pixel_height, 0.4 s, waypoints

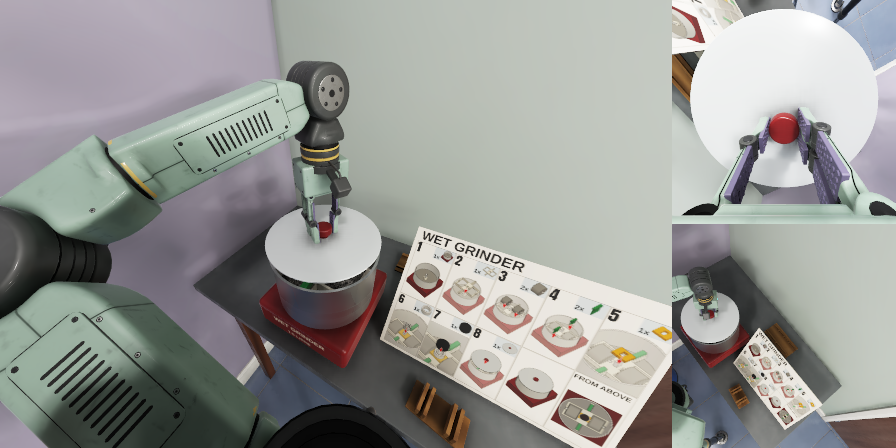R -26 294 360, 0 100 -2, -89 -1 -47, 34. Base. Camera 581, 0 62 78, 100 0 0

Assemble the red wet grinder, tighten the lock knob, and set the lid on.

R323229282500500500467 B500500500
